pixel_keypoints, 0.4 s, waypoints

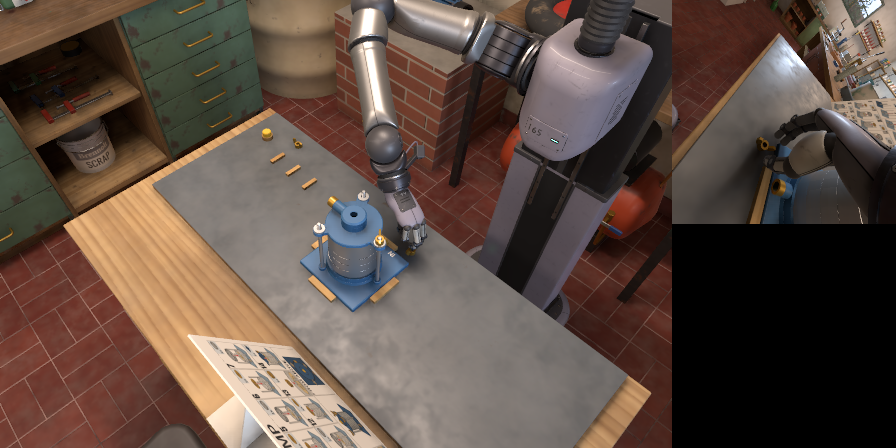R 149 23 1041, 3 63 78, 45 69 -57, 25, tips 13 20 105, 20 59 105, 5 58 106, -8 33 55. Base. Camera 1755, -3 -62 -78

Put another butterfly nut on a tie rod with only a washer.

R580479517568521517581548514t500500500i500500500m500500500r500500500 B500500500
